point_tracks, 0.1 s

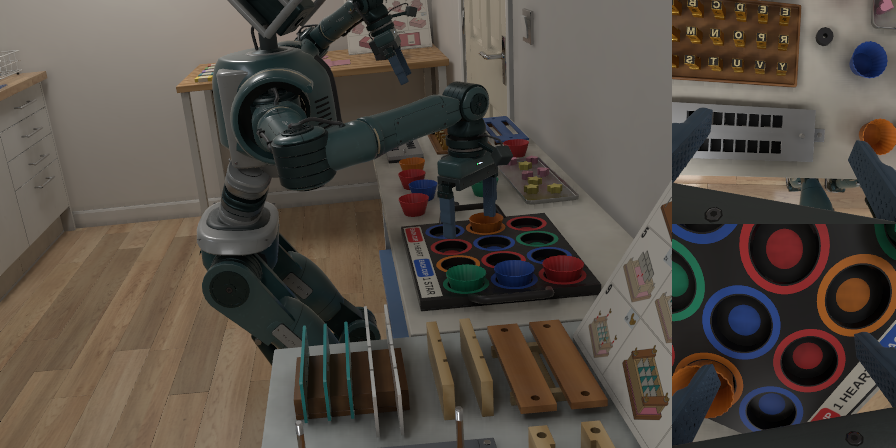R 233 -7 1299, 10 93 35, -70 32 -64, 108. L 174 -379 1900, 46 85 26, -15 36 -92, 110. Base. Camera 1403, -10 -93 -35
0: (466.3, 152.5, 1.256)
1: (490.1, 207.6, 1.340)
2: (446.8, 231.1, 1.258)
10: (382.6, 30.7, 1.869)
11: (401.9, 78.5, 1.840)
12: (405.2, 69.6, 1.960)
base: (0.000, 0.000, 0.000)

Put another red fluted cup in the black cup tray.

0: (454.4, 145.9, 1.302)
1: (477.7, 199.9, 1.385)
2: (435.2, 221.6, 1.303)
10: (382.6, 30.8, 1.869)
11: (401.9, 78.5, 1.840)
12: (405.2, 69.6, 1.960)
